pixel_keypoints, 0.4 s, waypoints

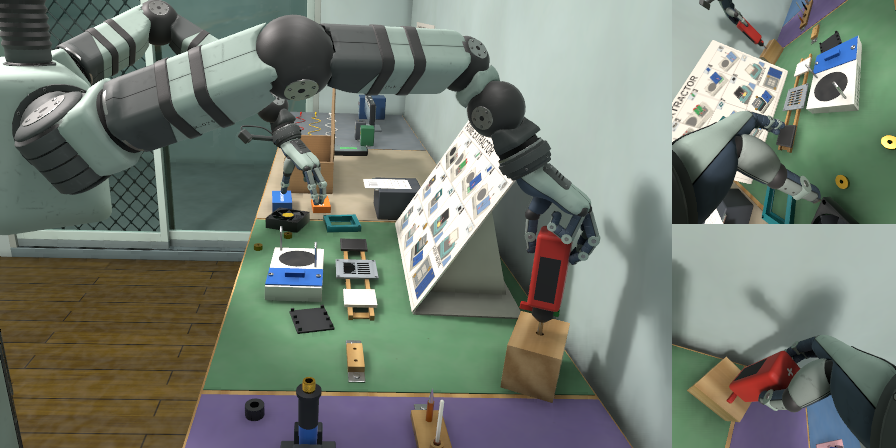R 290 33 747, -2 93 37, 89 19 -42, 40, tips 12 10 105, 19 63 106, 4 63 105, -8 36 46. L -75 -62 1216, -3 93 36, -78 -25 57, 81, tips 13 11 103, 20 -89 104, 5 -89 105, -9 -34 55. Base. Camera 495, 3 -93 -36

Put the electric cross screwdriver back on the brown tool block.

R737356472694486477750501471t500495499i500507499m500507500r500499502 L455383569435455557474465576i500500500m500500500r500500500 B500500500
